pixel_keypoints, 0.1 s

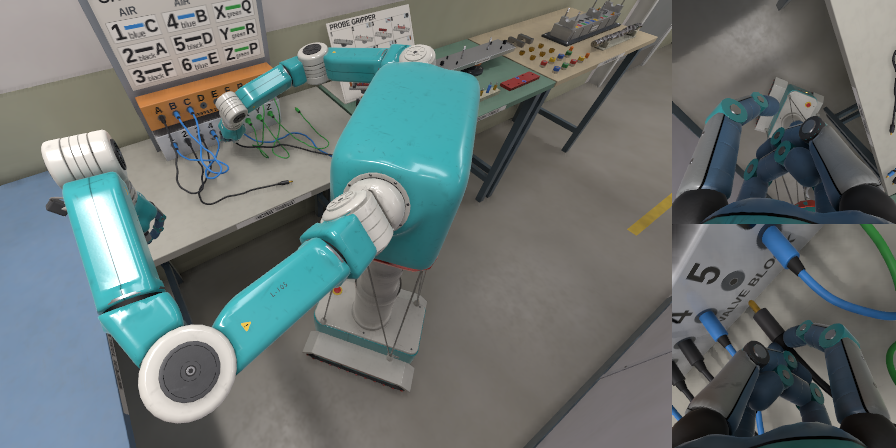R -364 -300 1134, -30 16 94, 45 89 -1, 0, tips 0 18 95, 9 0 119, 0 -16 67, -8 0 119. L -349 28 590, -16 50 85, -75 -62 22, 0, tips 0 -18 95, 15 0 123, 0 16 67, -15 0 123. Base. Camera 1597, 1 -62 -78

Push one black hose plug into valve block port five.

R395347501395366501397374501t500505489i487500492m500500509r513500492 Lt500494490i501500499m500501509r500500500 B500500500
